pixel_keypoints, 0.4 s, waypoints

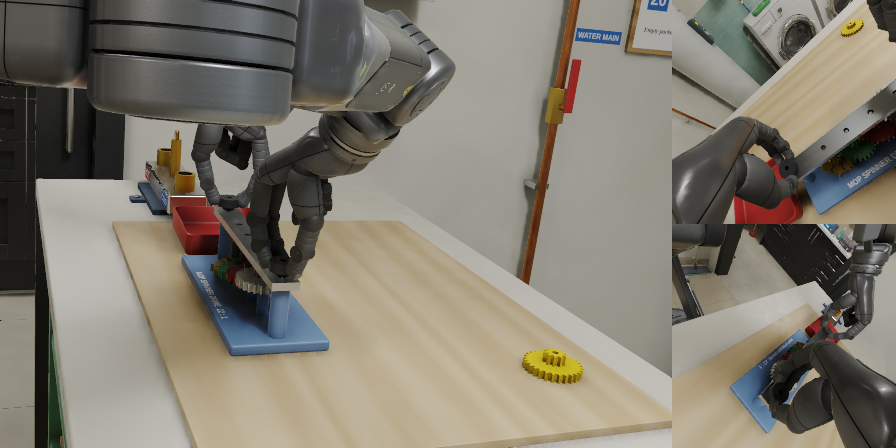R -49 33 788, -11 96 27, -63 -28 72, 17, tips 16 30 124, 24 63 125, 6 63 125, -10 42 56, -22 42 51. L -128 -34 987, -11 96 28, -96 -2 -29, 18, tips 15 -31 124, 24 -63 125, 7 -64 125, -10 -42 56, -22 -42 51. Base. Camera 355, 10 -96 -28

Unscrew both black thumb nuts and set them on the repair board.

R460365500461551518437548482t501518494i498491497m500489495r500500500l501500500 L401306499389458495397452505t501483495i499508498m499512495r500499500l500500500 B500500500
